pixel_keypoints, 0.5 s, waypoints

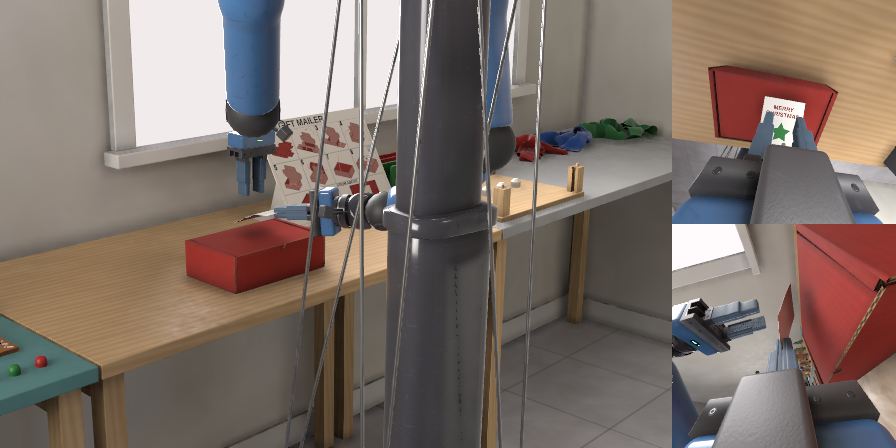R -114 -25 2053, -94 0 33, 7 98 20, 0. L -181 -78 2100, -3 96 29, 71 -18 68, 30. Base. Camera 675, 1 -96 -27

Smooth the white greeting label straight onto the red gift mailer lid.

R496493502443487503442497502 L414384503 B500500500
